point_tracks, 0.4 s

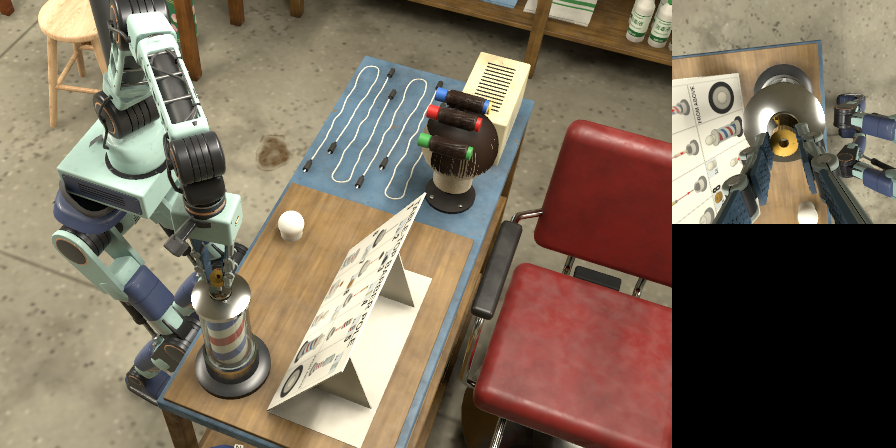R -201 83 1373, -1 63 77, -97 -19 13, 26. Base. Camera 1446, 1 -63 -77
0: (208.6, 227.3, 1.280)
1: (229.0, 274.5, 1.370)
2: (203.3, 269.3, 1.376)
base: (0.000, 0.000, 0.000)

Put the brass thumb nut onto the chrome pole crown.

0: (209.3, 231.0, 1.287)
1: (228.9, 277.5, 1.378)
2: (204.4, 272.5, 1.383)
